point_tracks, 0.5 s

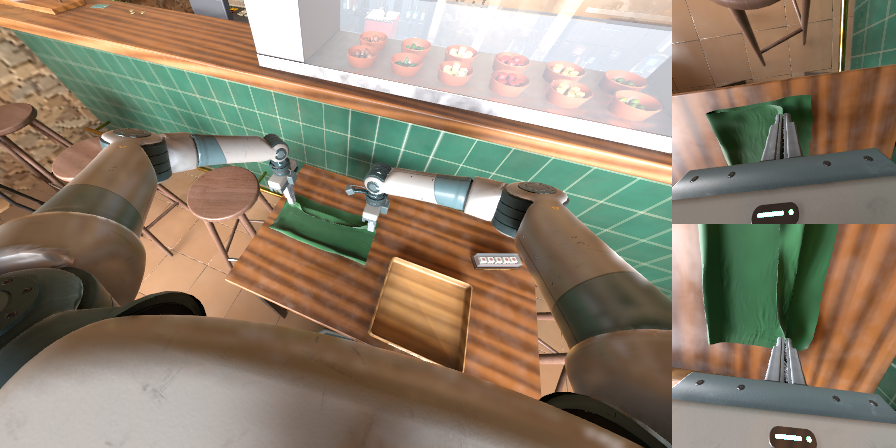R 136 12 856, 5 55 83, 37 -79 50, 2. L -182 -98 924, 5 55 84, 37 -79 49, 2. Base. Camera 1542, 0 -53 -85
0: (373.4, 207.1, 0.756)
1: (369.6, 228.5, 0.851)
2: (371.3, 224.0, 0.861)
10: (284.1, 178.5, 0.824)
11: (292.2, 197.3, 0.930)
12: (289.8, 201.2, 0.919)
base: (0.000, 0.000, 0.000)

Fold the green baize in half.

0: (373.2, 207.9, 0.766)
1: (369.5, 228.8, 0.861)
2: (371.0, 224.7, 0.871)
10: (284.9, 179.7, 0.834)
11: (292.7, 198.2, 0.939)
12: (290.5, 201.7, 0.930)
